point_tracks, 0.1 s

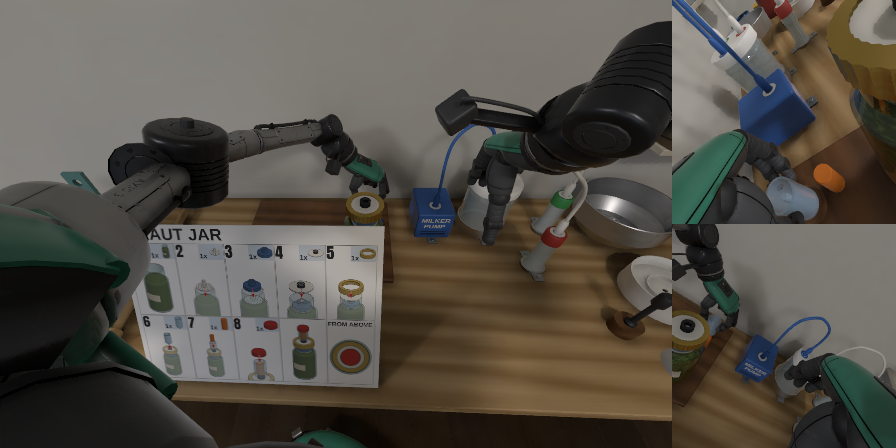R 205 -28 399, 4 68 73, 19 -72 67, 96, tips 15 -12 123, 21 106 124, 4 106 125, -13 107 121, -28 104 102. L 84 -60 754, 3 69 72, -100 2 2, 27, tips 15 -24 124, 24 -66 125, 5 -66 125, -10 -43 56, -22 -42 51. Base. Head 30 42. Camera 577, -3 -69 -72
0: (518.1, 122.5, 0.312)
1: (488.9, 234.3, 0.360)
2: (476.0, 177.7, 0.438)
3: (0.015, -0.012, 0.123)
4: (0.021, 0.106, 0.124)
5: (0.004, 0.106, 0.125)
6: (-0.013, 0.107, 0.121)
7: (-0.028, 0.104, 0.102)
10: (369.8, 161.7, 0.667)
11: (358.0, 200.3, 0.754)
12: (375.9, 199.9, 0.754)
13: (0.015, -0.024, 0.124)
14: (0.024, -0.066, 0.125)
15: (0.005, -0.066, 0.125)
16: (-0.010, -0.043, 0.056)
17: (-0.022, -0.042, 0.051)
base: (0.000, 0.000, 0.000)
head: (0.519, 0.741)

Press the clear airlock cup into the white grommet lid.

3: (0.015, -0.013, 0.123)
7: (-0.027, 0.104, 0.103)
10: (369.8, 161.4, 0.667)
11: (360.8, 200.0, 0.754)
12: (373.2, 199.7, 0.753)
13: (0.017, -0.046, 0.117)
14: (0.023, -0.056, 0.122)
15: (0.005, -0.053, 0.120)
17: (-0.021, -0.042, 0.051)
